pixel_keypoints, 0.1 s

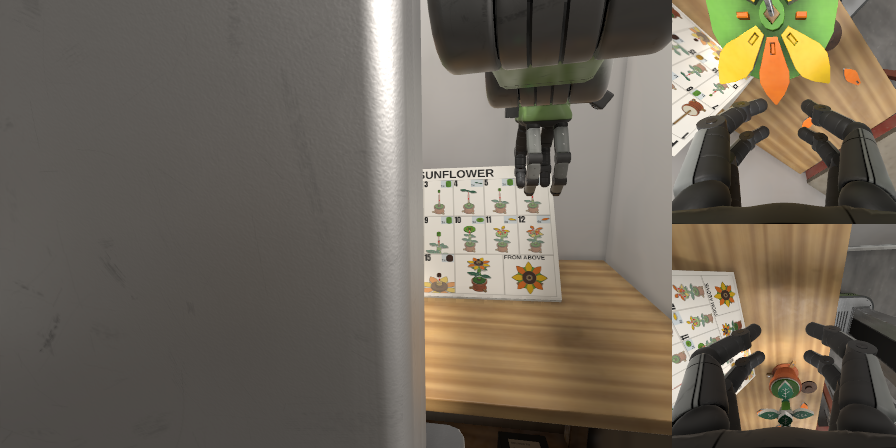R 322 -66 639, 6 96 26, -24 27 -93, 49, tips 18 -33 147, 18 32 147, -18 32 146, -18 -32 147. L -59 -113 799, 8 96 25, -87 19 -45, 37, tips 19 26 147, 18 -26 147, -18 -26 146, -18 26 146. Base. Camera 402, -7 -96 -26

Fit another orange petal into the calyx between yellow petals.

R704321499t500500500i500501500m500500500r500500500 L438329494432424502457420485t500500500i500500500m500500500r500500500 B500500500
